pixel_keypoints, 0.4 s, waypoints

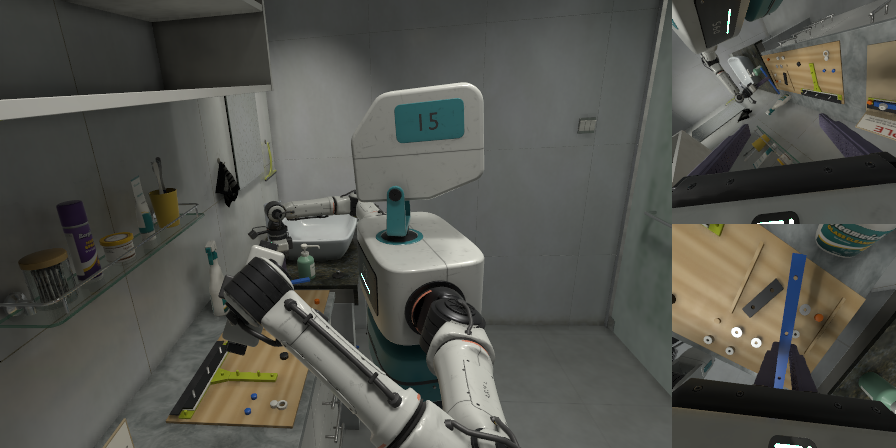R -184 202 1443, 7 94 33, -27 -30 92, 20. L -148 127 700, -24 20 95, -26 93 -26, 128. Base. Camera 765, -7 -94 -33

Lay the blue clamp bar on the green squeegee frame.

R416562410424615417419610407 B500500500
